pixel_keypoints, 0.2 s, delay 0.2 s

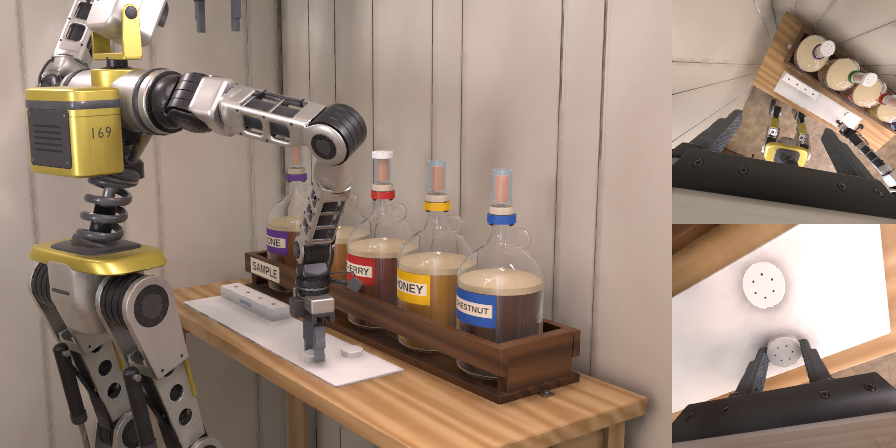R -43 252 1747, 1 98 18, 36 16 -92, 44. L -281 -470 2113, 1 98 18, 77 11 -63, 110. Base. Camera 589, -1 -98 -18

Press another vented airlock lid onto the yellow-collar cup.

R478557518475638516484649521 L380135500 B500500500
